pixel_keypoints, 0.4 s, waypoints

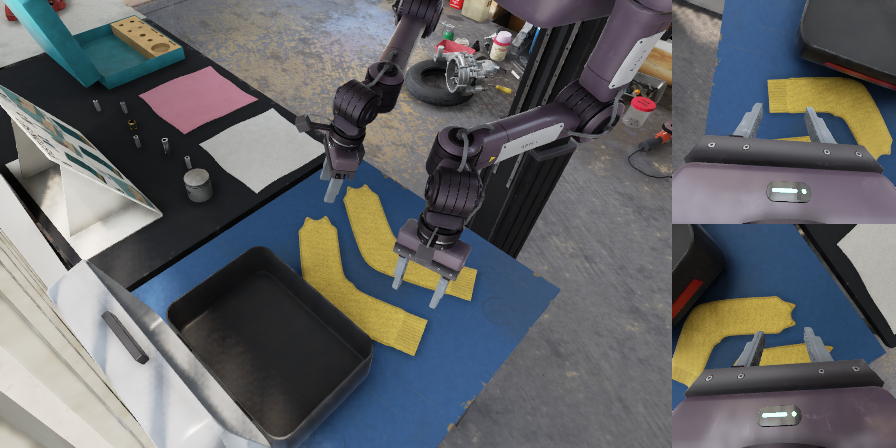R -17 -81 986, -27 65 71, -14 -75 64, 57. L 141 116 814, -16 79 59, -85 -42 33, 61. Base. Camera 820, 3 -65 -75

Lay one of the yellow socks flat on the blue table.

R509383496494465498490430494 L602516517565585508604608517 B500500500
